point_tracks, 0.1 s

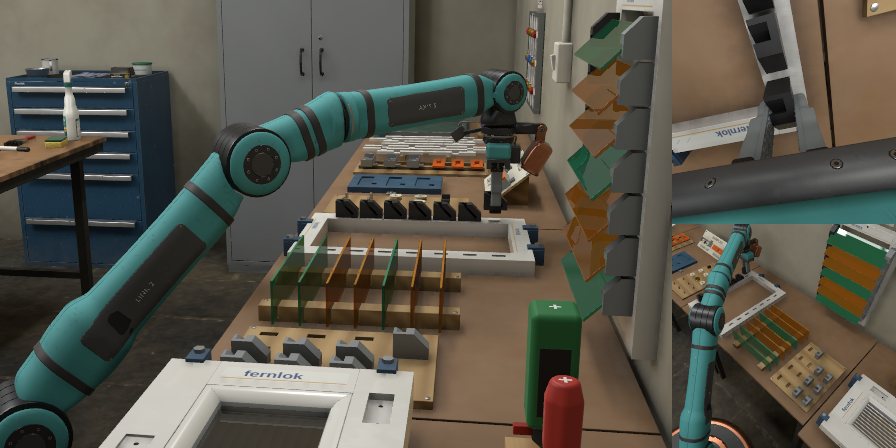R 333 -53 1753, 1 97 26, 15 -26 96, 21. Base. Camera 483, -1 -97 -26
0: (497.3, 140.5, 1.722)
1: (495.1, 199.8, 1.733)
2: (494.5, 195.4, 1.772)
base: (0.000, 0.000, 0.000)

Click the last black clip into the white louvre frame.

0: (497.1, 143.2, 1.724)
1: (494.7, 201.3, 1.745)
2: (494.4, 199.1, 1.764)
